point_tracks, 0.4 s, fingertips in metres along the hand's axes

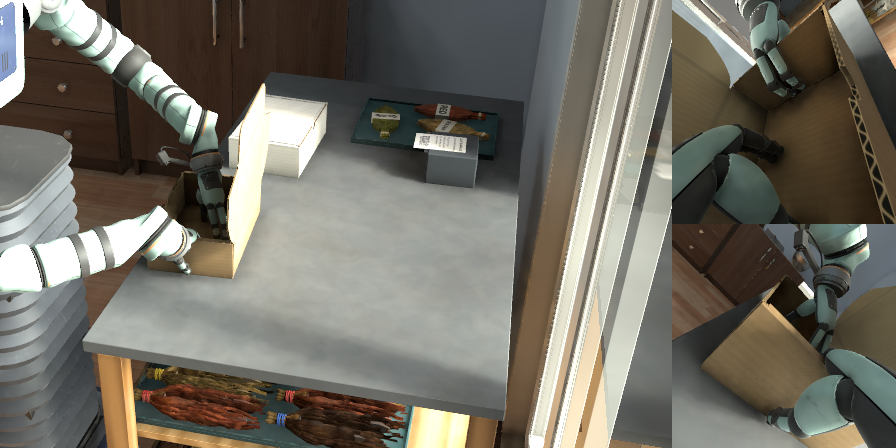R -274 80 1719, 3 74 67, 32 -65 69, 8, tips 11 36 104, 18 52 104, 4 60 104. L -245 10 1843, -3 87 50, -43 -46 78, 81, tips 13 7 103, 17 -89 104, 3 -89 105. Base. Camera 982, 4 -86 -51
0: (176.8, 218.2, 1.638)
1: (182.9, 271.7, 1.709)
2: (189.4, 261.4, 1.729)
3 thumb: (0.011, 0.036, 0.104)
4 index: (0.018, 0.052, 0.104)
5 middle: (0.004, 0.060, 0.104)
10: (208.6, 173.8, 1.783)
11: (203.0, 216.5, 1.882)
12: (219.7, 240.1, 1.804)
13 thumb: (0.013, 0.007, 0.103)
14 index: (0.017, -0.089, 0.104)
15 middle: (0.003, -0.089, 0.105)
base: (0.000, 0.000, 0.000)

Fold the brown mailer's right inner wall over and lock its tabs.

0: (176.9, 215.6, 1.643)
1: (180.9, 270.6, 1.710)
2: (187.6, 260.7, 1.730)
3 thumb: (0.011, 0.035, 0.104)
4 index: (0.018, 0.053, 0.104)
10: (210.2, 179.2, 1.786)
11: (203.5, 220.2, 1.886)
12: (220.0, 245.3, 1.809)
13 thumb: (0.014, 0.006, 0.103)
15 middle: (0.004, -0.096, 0.105)
